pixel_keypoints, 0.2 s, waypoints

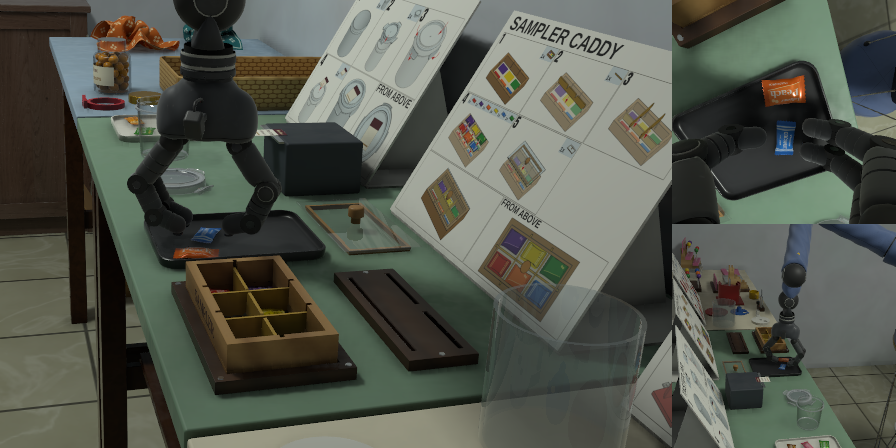R -150 7 1098, -6 94 33, -99 -10 10, 38, tips 0 -31 159, 15 29 160, -15 30 160. Camera 390, 6 -94 -32

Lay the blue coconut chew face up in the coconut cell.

R367356495392512494339504494t500500500i500500500m500500500
